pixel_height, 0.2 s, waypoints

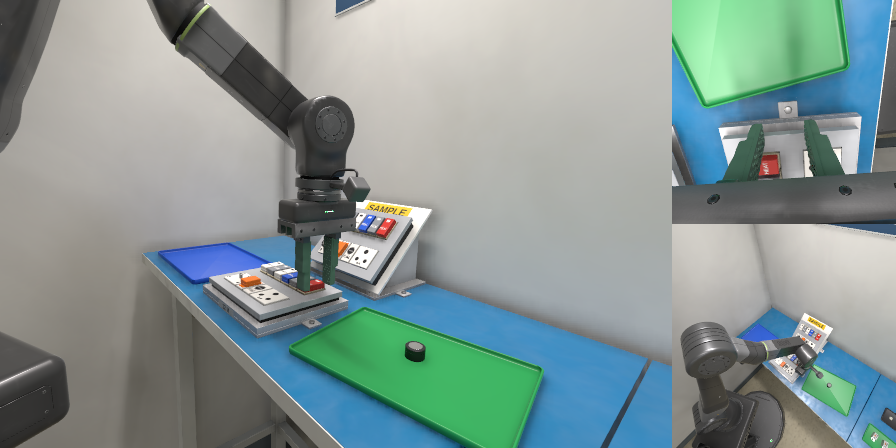R -23 173 499, -1 100 1, -76 0 -65, 37. Camera 248, 1 17 98, 100 -4 0

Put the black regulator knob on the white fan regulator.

R387299070499502499500
